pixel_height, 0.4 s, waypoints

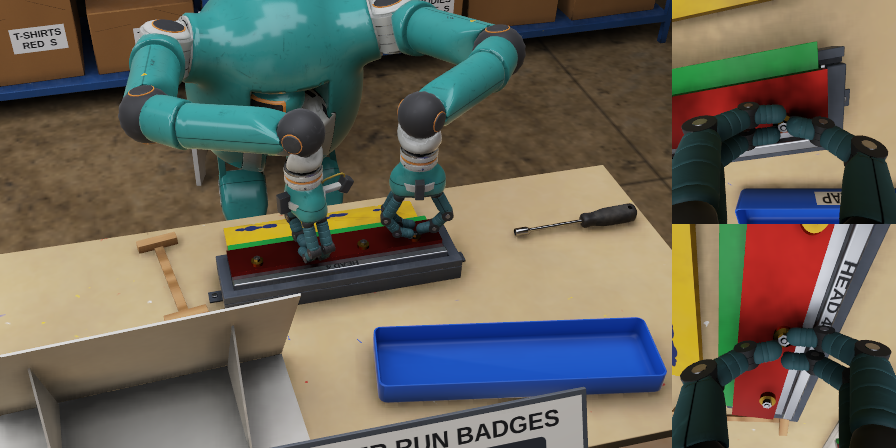R -52 960 1110, 2 100 0, 49 -1 -87, 1, tips 0 -10 129, 12 11 131, -12 4 129. L 128 960 1159, 1 100 0, 100 -1 1, 2, tips 0 11 129, 12 -7 129, -12 -10 131. Base. Camera 1021, 0 63 78, 100 1 0

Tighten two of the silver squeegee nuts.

R307249061501588500499t500513491i500486492m500493496 L416233060501589500498t500496498i500502499m500505498
